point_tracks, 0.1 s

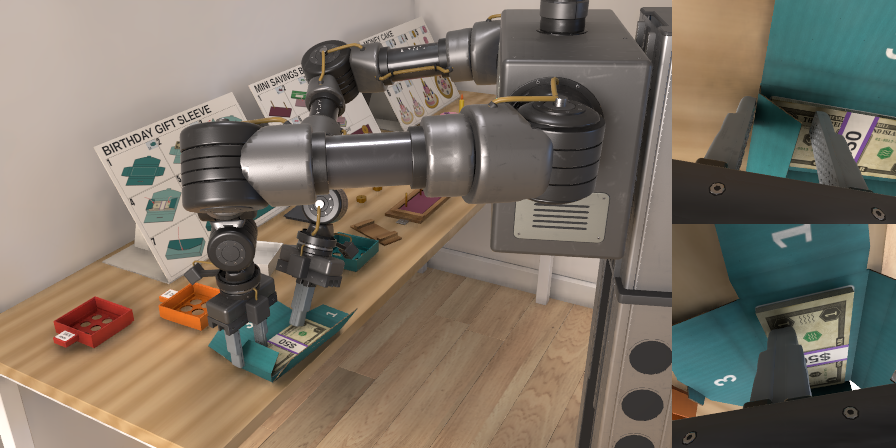R -67 166 1306, -23 97 9, 80 24 -55, 0. L -142 208 1221, 6 88 48, 61 -41 67, 45. Base. Camera 736, -4 -90 -43
0: (312.5, 251.7, 1.295)
1: (292.5, 315.8, 1.311)
2: (301.2, 319.4, 1.300)
10: (239.4, 288.4, 1.164)
11: (262.0, 339.0, 1.243)
12: (234.7, 359.9, 1.199)
base: (0.000, 0.000, 0.000)

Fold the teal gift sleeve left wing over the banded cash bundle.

0: (312.1, 256.2, 1.298)
1: (292.6, 320.2, 1.315)
2: (301.4, 323.7, 1.304)
10: (242.1, 287.5, 1.170)
11: (264.4, 338.2, 1.249)
12: (237.5, 358.9, 1.205)
